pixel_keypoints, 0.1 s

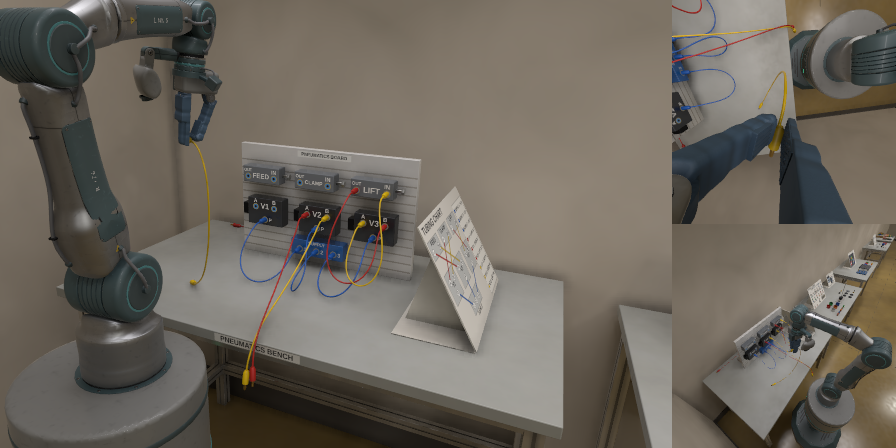R -329 -186 1094, -14 94 32, -73 12 -67, 11. Base. Camera 593, 3 -95 -31

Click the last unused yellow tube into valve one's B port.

R367304529371384528361383536 B500500500
